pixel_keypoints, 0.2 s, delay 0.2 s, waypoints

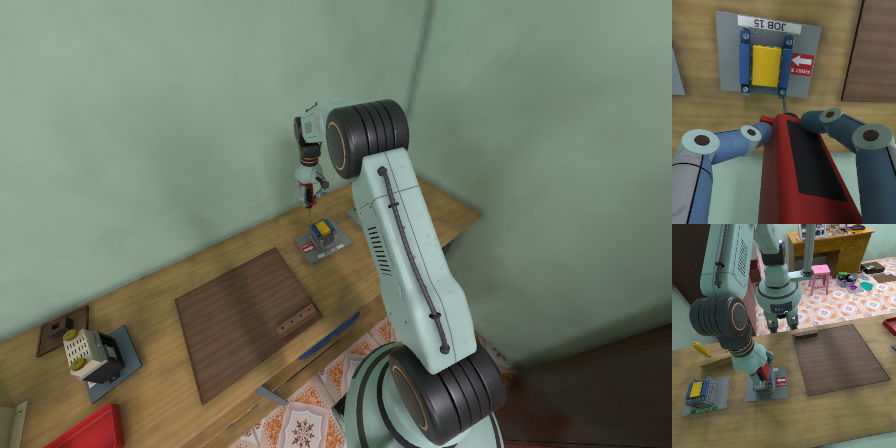R -96 -95 819, -8 69 72, -99 5 -15, 35, tips 0 -19 144, 28 9 145, -23 15 146. Base. Camera 768, 0 -68 -73

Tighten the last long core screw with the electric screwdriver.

R475411488481454488469454491t500520489i466486481m531482480 B500500500
